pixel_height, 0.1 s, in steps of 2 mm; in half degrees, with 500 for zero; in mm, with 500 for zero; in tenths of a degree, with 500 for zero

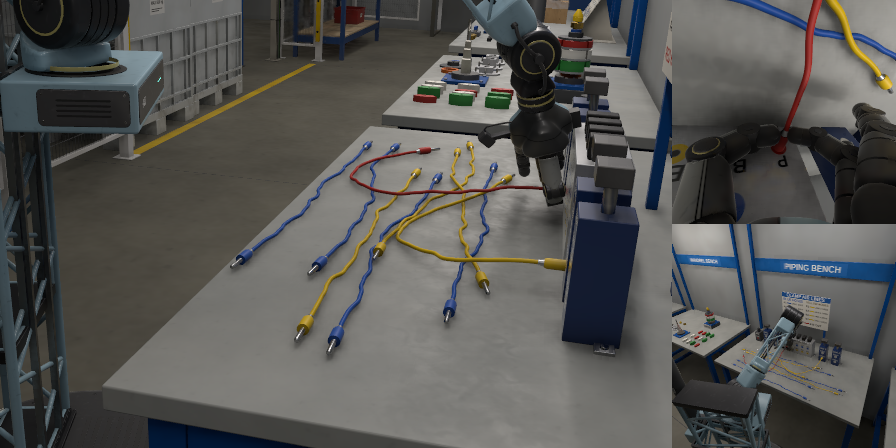R 387 420 1400, 30 92 26, 1 -27 96, 7, tips 0 -17 156, 30 98 175, 0 13 159, -30 95 176. Base. Camera 1293, 1 33 94, 100 -4 0

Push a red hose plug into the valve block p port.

R553191437500500500493t500515492i500496501m500475484r500500500 B500500500
